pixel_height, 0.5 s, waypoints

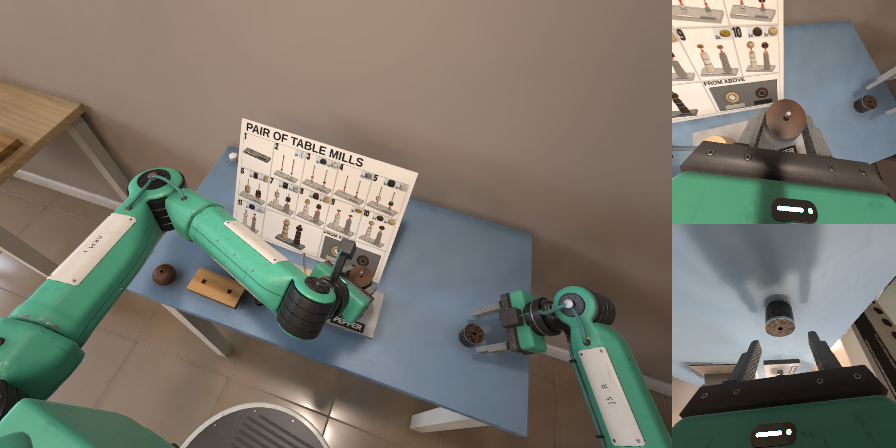R 345 735 205, -50 86 4, -8 0 -100, 66. L 75 642 278, 47 71 52, 74 -1 -67, 51. Base. Camera 806, 4 84 54, 100 -4 0

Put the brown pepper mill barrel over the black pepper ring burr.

R480330071500500500500 L354297069500500500489 B500500500
